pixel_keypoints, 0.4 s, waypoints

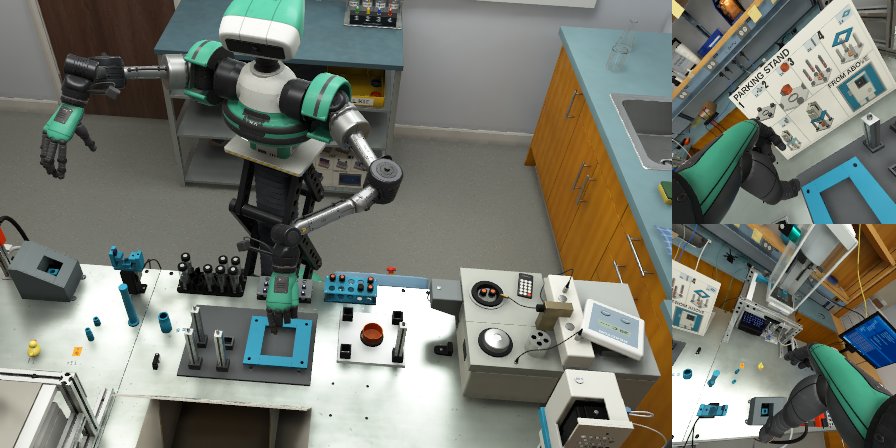R -634 -155 1508, -4 72 70, -43 62 -66, 96, tips 15 -12 123, 21 106 124, 4 106 125, -13 107 122, -28 104 102. L -147 238 1537, -3 72 69, 6 -69 72, 31, tips 15 -15 124, 15 -78 126, 6 -44 74, -10 -40 66, -22 -39 59. Base. Camera 1468, 4 -72 -70

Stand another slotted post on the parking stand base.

R228343500257385500224424500 L374602505382634506377661503t500498500i500501500m500500500r500500500l500500500 B500500500
